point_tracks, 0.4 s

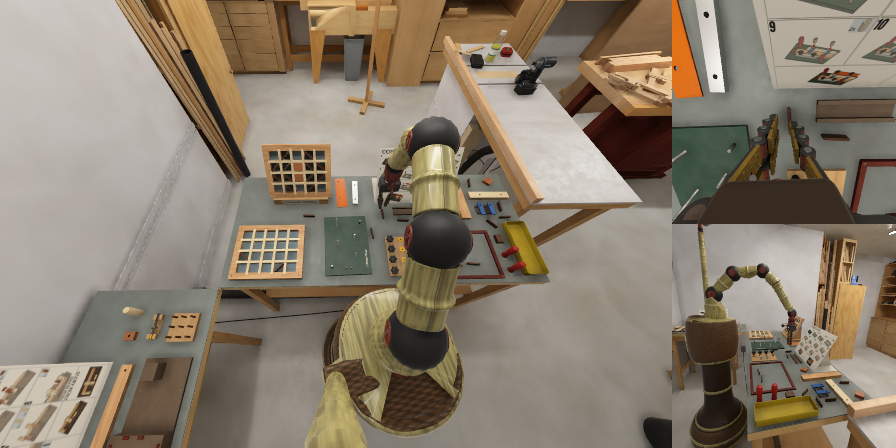R 242 -106 1152, -1 50 87, 100 -4 3, 17. Base. Camera 1891, 0 -49 -87
0: (386.9, 187.5, 1.048)
1: (378.4, 202.4, 1.152)
2: (385.6, 202.2, 1.153)
base: (0.000, 0.000, 0.000)

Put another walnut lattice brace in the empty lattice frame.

0: (388.5, 187.7, 1.059)
1: (380.1, 202.4, 1.163)
2: (387.2, 202.0, 1.165)
